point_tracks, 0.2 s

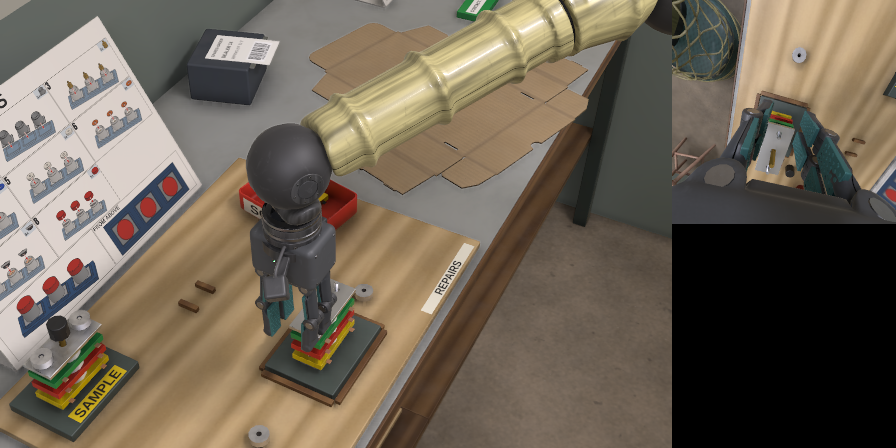R -46 112 1120, 1 74 68, -87 -33 36, 38. Camera 1774, -1 -74 -68
0: (292.3, 244.5, 1.039)
1: (317.6, 327.4, 1.109)
2: (275.1, 309.3, 1.130)

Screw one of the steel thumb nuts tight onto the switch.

0: (268.8, 279.3, 1.013)
1: (296.0, 361.9, 1.083)
2: (252.6, 343.0, 1.104)
